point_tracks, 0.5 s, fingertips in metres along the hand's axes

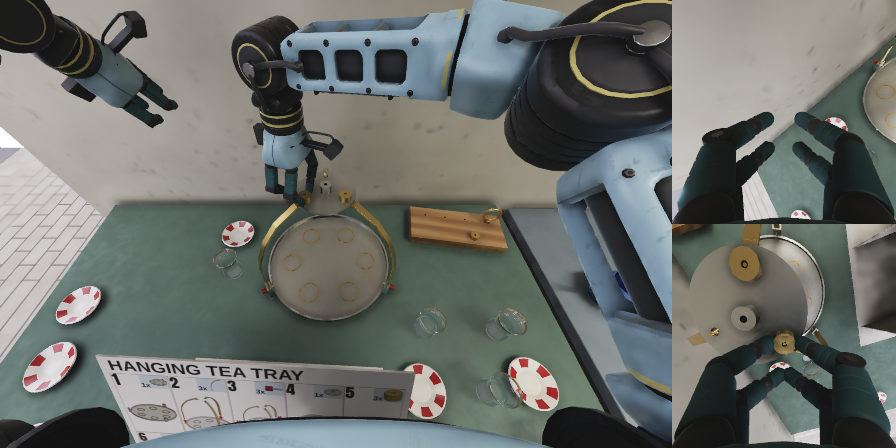R -76 -62 469, 0 62 79, -38 73 -57, 17, tips 19 -16 130, 19 18 131, -19 6 127, -19 -5 127. L -327 -219 452, 0 -4 100, 71 71 3, 21, tips 19 18 131, 19 -18 131, -19 -18 131, -19 18 131. Base. Head 0 52. Camera 633, 0 -61 -79
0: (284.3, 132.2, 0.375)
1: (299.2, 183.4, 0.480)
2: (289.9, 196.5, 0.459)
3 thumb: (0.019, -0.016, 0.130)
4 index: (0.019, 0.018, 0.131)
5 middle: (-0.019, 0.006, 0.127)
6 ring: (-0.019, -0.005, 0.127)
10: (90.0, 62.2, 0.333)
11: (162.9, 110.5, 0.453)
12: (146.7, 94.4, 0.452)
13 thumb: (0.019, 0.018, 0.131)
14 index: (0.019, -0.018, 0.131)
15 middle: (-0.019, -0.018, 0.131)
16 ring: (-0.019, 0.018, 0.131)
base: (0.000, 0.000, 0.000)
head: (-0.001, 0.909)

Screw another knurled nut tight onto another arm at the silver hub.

0: (283.9, 140.0, 0.361)
1: (286.1, 189.7, 0.468)
2: (303.2, 205.5, 0.444)
3 thumb: (0.018, -0.024, 0.131)
4 index: (0.019, 0.024, 0.131)
5 middle: (-0.019, 0.020, 0.130)
6 ring: (-0.019, -0.021, 0.130)
10: (89.7, 62.3, 0.333)
11: (162.8, 110.5, 0.453)
12: (146.5, 94.4, 0.452)
13 thumb: (0.019, 0.019, 0.131)
14 index: (0.019, -0.019, 0.131)
15 middle: (-0.019, -0.019, 0.131)
